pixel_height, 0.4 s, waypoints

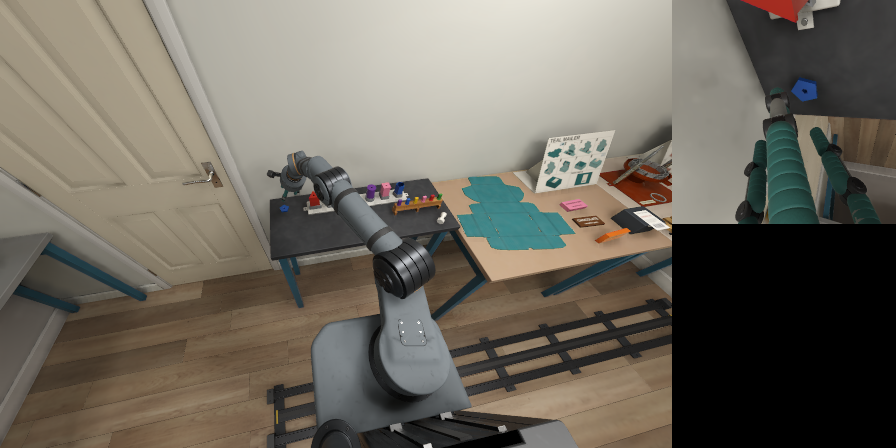R -232 751 775, -34 86 39, 56 51 -65, 63. Base. Head -9 52. Camera 883, 0 79 61, 100 0 0

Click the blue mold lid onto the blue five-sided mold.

R282202070514553507501 B500500500
